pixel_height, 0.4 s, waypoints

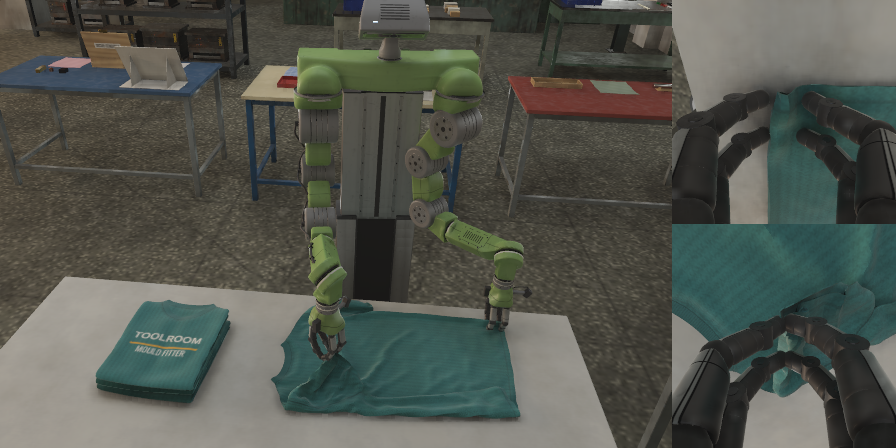R -10 1063 1110, -1 100 0, 79 0 -62, 0, tips 18 -4 146, 18 7 147, -18 5 147, -18 -3 147. L 510 1144 1329, -1 100 0, -11 0 -99, 26, tips 18 22 146, 18 -20 147, -18 -20 147, -18 20 146. Base. Camera 1160, 1 51 86, 100 -1 0

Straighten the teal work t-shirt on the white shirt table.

R326347061500500500500t501534475i500453460m500455461r500546458 L493322016500500500499t500499500i500501499m500500500r500500500 B500500500
